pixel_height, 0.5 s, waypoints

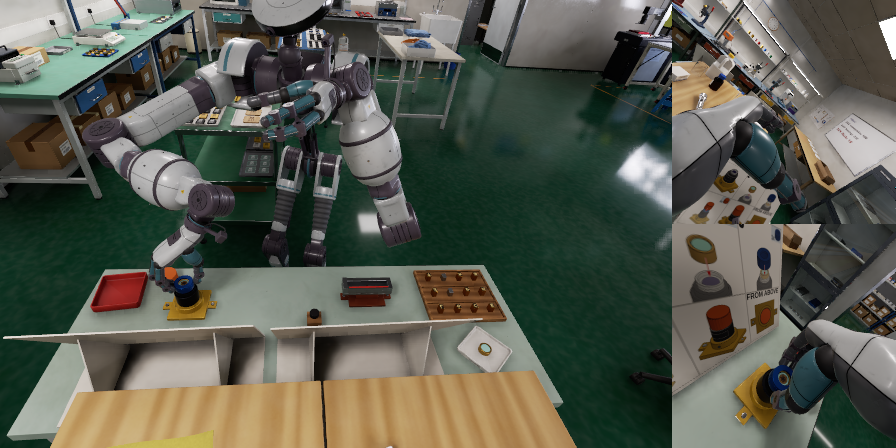R -362 724 629, 1 100 -1, -91 1 -42, 45, tips 21 22 153, 30 87 155, 6 87 154. L -120 249 637, -92 16 -37, -37 6 93, 119, tips 21 13 152, 30 -130 154, 6 -130 154. Camera 826, 4 62 78, 100 -7 0

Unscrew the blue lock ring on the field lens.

R181281102500428500482t500507499i500497500m500495499 L261111578500500500500
